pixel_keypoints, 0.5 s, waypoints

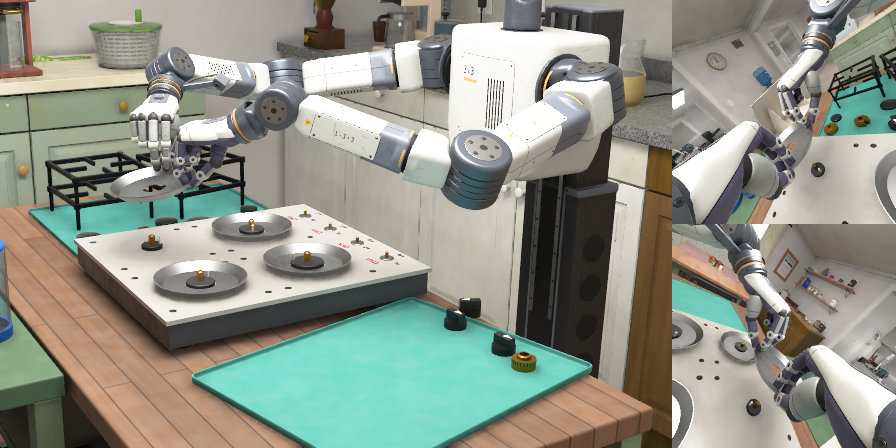R -306 -105 1770, -1 100 -9, -6 -9 -99, 0, tips 14 38 123, 23 52 125, 6 51 123, -10 43 56, -22 42 51. L -247 -78 1689, -38 83 41, 88 46 -13, 0, tips 15 -36 123, 23 -51 125, 5 -49 123, -10 -43 56, -22 -42 51. Base. Camera 628, 1 -95 -30

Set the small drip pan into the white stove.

R330369518327468518324467518t502520491i498491496m499495497r500499500l500500500 L368400520351493520342485520t502481493i498509496m500502499r500501500l500500500 B500500500
